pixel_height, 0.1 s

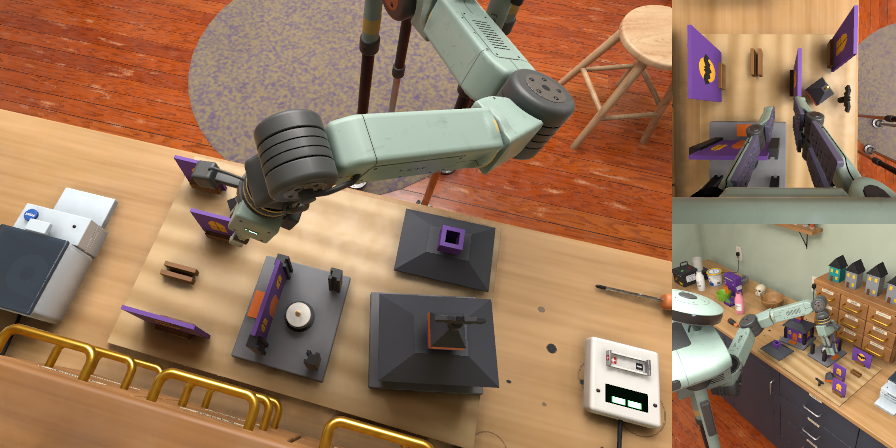R -138 576 251, -40 91 10, 26 1 97, 24. Base. Camera 713, -1 91 41, 100 1 0

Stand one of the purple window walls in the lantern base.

R223199137501500501500 B500500500
